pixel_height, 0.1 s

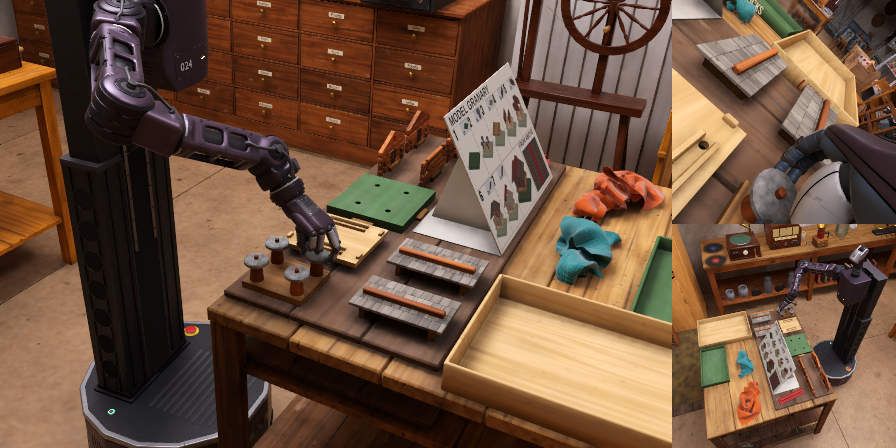R -15 702 1135, 0 100 0, 88 0 -47, 39, tips 13 14 104, 20 66 105, 5 66 105, -8 34 53, -17 33 48. Base. Camera 778, 1 49 87, 100 -3 0

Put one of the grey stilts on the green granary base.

R316244094500500500485t501523494i499486498m500487497r500500498l500500499 B500500500
